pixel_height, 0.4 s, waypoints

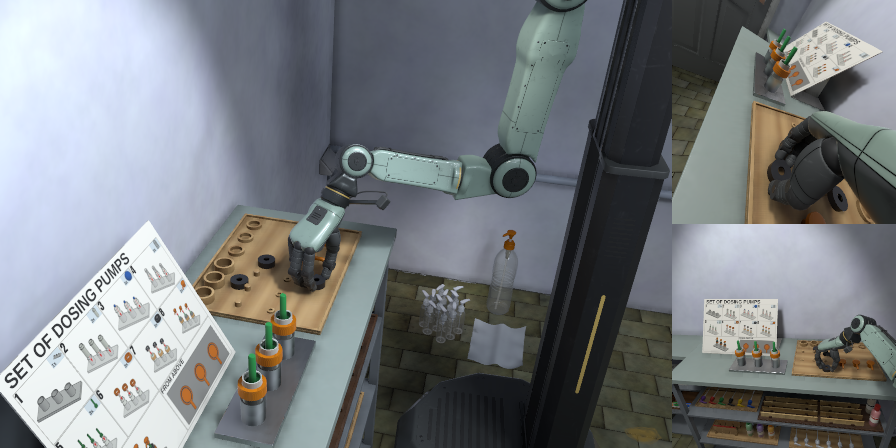R -10 857 1252, 0 100 0, -69 0 -72, 31, tips 20 29 149, 31 79 150, 8 79 150, -13 48 76. Camera 883, 2 50 87, 100 -4 0

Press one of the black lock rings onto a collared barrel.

R315265060500502500485t501516496i499493498m500491497r500501496
